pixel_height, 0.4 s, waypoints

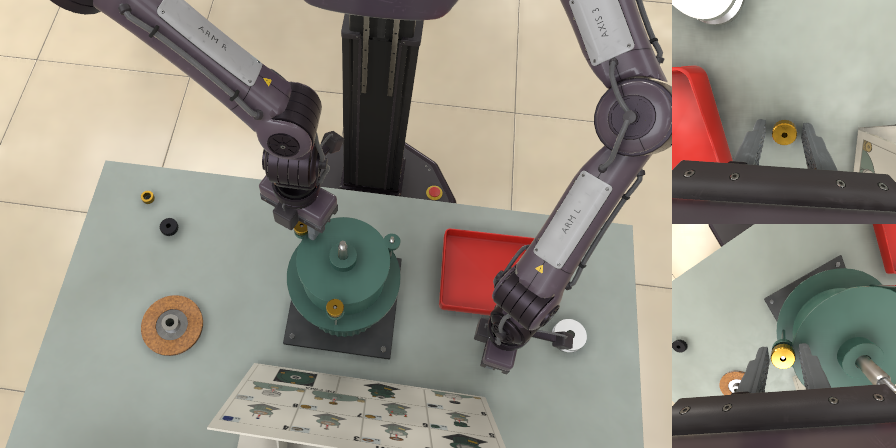R -71 949 445, 0 100 0, 85 0 -53, 34. L 264 1165 291, 1 100 0, -32 0 -95, 41. Base. Camera 1178, -2 90 43, 100 2 0

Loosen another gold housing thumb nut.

R301224228500523500500 L493347031 B500500500
